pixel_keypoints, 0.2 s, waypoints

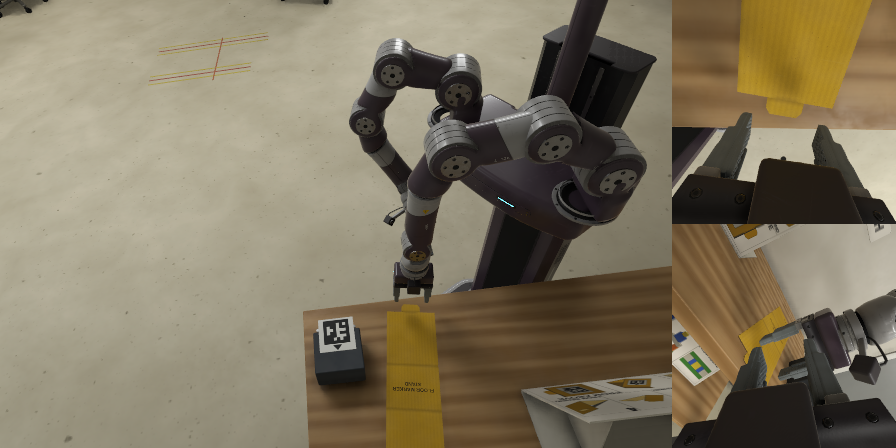R 247 66 1183, 10 82 -56, -34 -50 -80, 43. L 203 193 1156, 8 66 75, -99 -1 12, 68. Base. Camera 1075, -9 -66 -75

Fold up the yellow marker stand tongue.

R577489498594547497591532496 L576567500 B500500500
